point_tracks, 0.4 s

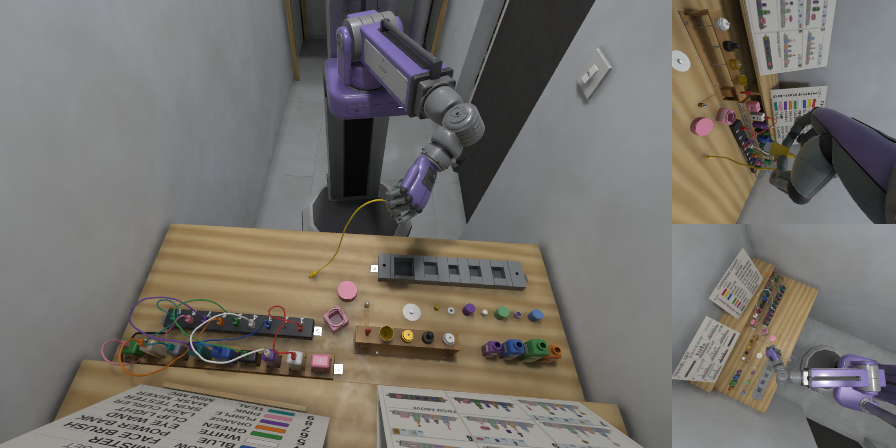R 109 -33 720, -73 33 60, -8 83 -56, 0, tips 18 34 104, 20 61 104, 7 33 70, -8 29 64, -17 31 56. Base. Camera 891, -2 -55 -83
0: (434.4, 186.5, 0.649)
1: (384.6, 204.3, 0.726)
2: (384.7, 211.6, 0.715)
3: (0.018, 0.034, 0.104)
4: (0.020, 0.061, 0.104)
5: (0.007, 0.033, 0.070)
6: (-0.008, 0.029, 0.064)
7: (-0.017, 0.031, 0.056)
base: (0.000, 0.000, 0.000)

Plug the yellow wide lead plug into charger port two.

0: (445.2, 181.2, 0.643)
1: (391.6, 197.4, 0.715)
2: (391.7, 204.7, 0.704)
3: (0.020, 0.039, 0.101)
4: (0.019, 0.056, 0.102)
5: (0.007, 0.032, 0.069)
6: (-0.008, 0.029, 0.063)
